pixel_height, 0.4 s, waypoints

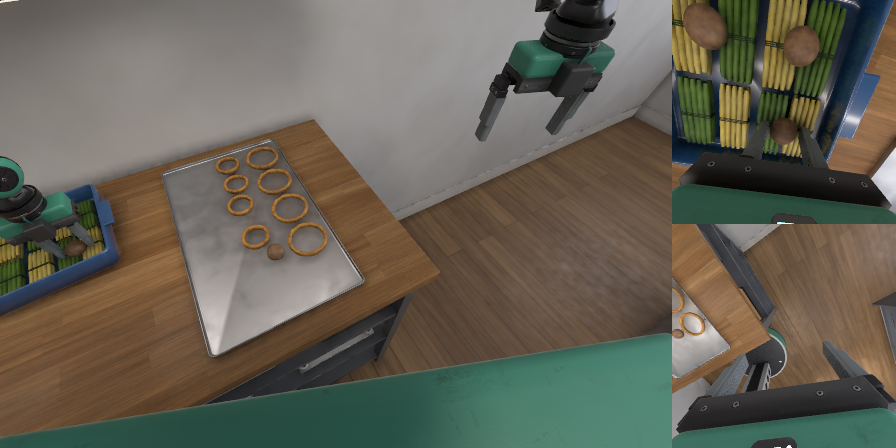R 287 286 405, 0 100 0, 99 0 14, 110. L -562 544 353, 0 100 0, 83 0 56, 44. Base. Camera 582, 0 80 60, 100 0 0

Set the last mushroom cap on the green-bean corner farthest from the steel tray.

R518127297500500500500 L065236073
